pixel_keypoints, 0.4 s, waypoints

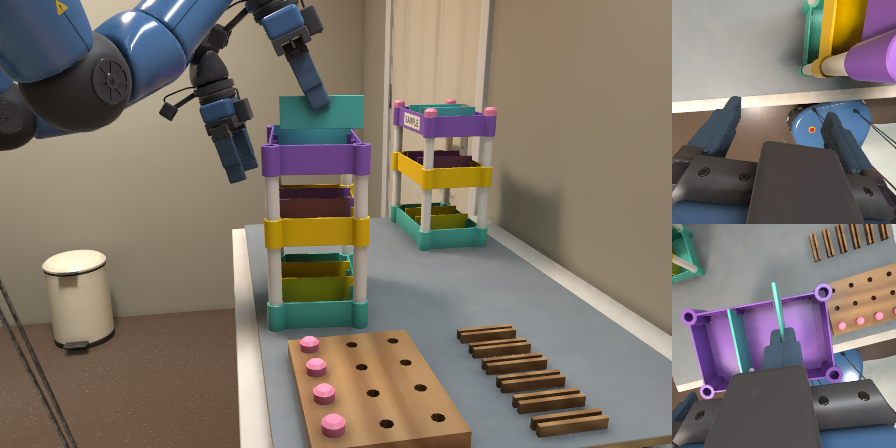R -25 -174 785, 42 86 29, 8 29 -95, 3. L -164 -97 996, 30 92 26, -6 29 -95, 94. Base. Camera 394, 0 -96 -29

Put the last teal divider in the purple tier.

R436196509474317506475319512 L383317500 B500500500
